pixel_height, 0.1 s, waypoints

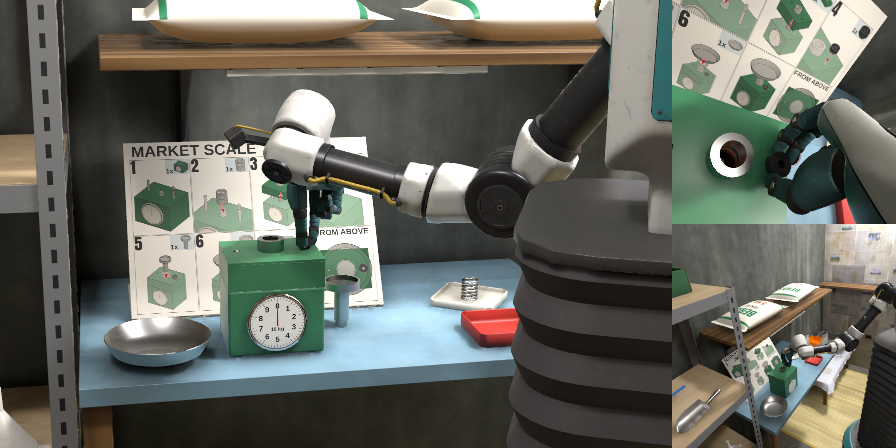R -41 455 1635, 1 100 0, 12 0 99, 18, tips 17 31 124, 23 65 125, 6 63 125, -10 40 60, -21 40 54. Base. Camera 620, 0 26 97, 100 -1 0

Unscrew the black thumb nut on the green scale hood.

R304237166499439501485t500522492i498488496m500489495r500501497l500501498 B500500500
